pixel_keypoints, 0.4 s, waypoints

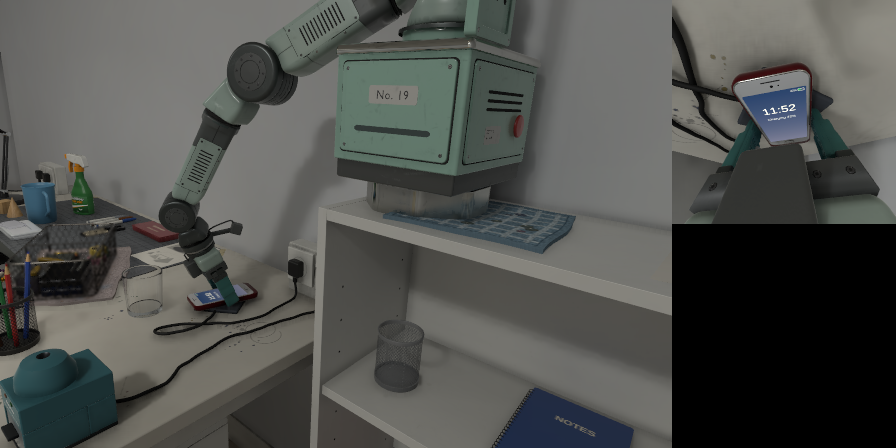R -257 157 994, 29 83 48, -57 -25 78, 72. Camera 462, 5 -96 -27

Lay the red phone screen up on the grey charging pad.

R366539500398614491379587509
